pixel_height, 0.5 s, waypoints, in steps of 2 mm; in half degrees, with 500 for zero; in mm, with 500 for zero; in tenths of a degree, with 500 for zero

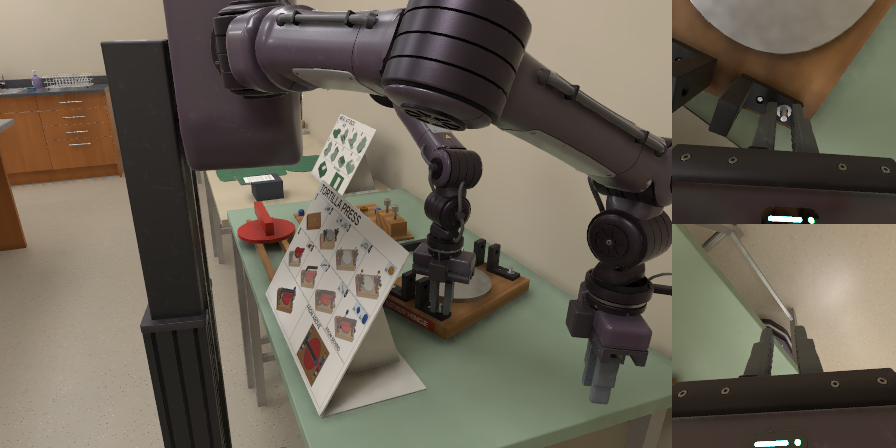R 321 428 505, -1 100 0, -19 0 -98, 22. L 198 520 854, 0 100 0, 88 0 -47, 14. Base. Camera 1396, -1 37 93, 100 2 0

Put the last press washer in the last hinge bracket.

R595384484500500500500 L440306438500498500515 B500500500
